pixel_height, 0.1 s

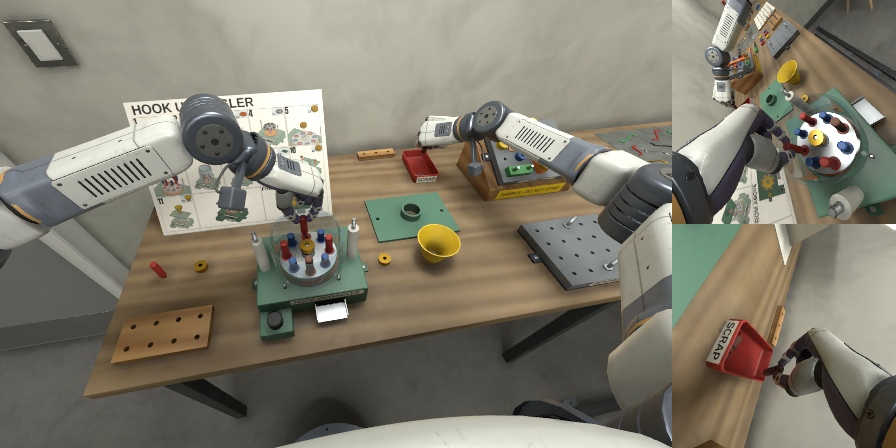R 267 444 698, 12 71 69, -98 0 17, 1, tips 17 36 124, 17 59 125, 7 45 63, -10 43 56, -22 42 51. L -61 376 349, -3 99 11, -98 -1 -22, 2, tips 15 -34 124, 16 -57 125, 7 -45 63, -10 -42 56, -22 -42 51. Base. Head -10 49. Camera 523, 0 75 66, 100 0 0

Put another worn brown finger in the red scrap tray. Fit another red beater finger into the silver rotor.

R425147070500500500499t502515495i502486494m500500500r500500500l501499501 L303217144500500500498t502484495i503516494m500500500r500500500l501501500 B500500500 E499500
